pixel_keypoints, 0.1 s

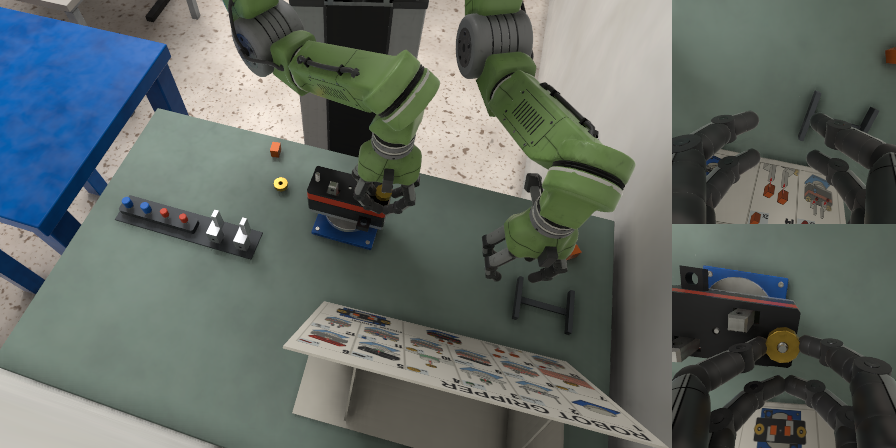R 81 -41 792, 1 48 88, 99 11 -7, 23, tips 18 -20 147, 18 19 147, -18 6 143, -18 -6 143. L 287 67 752, 0 48 88, 100 4 -2, 42, tips 18 29 146, 18 -29 147, -18 -29 146, -18 29 146. Base. Camera 1603, -1 -48 -88

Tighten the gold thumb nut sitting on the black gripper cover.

R551396500537457501553464500t500501500i500498500 L704508500697561500656559500t500500500i500500499m500500500r500500500 B500500500
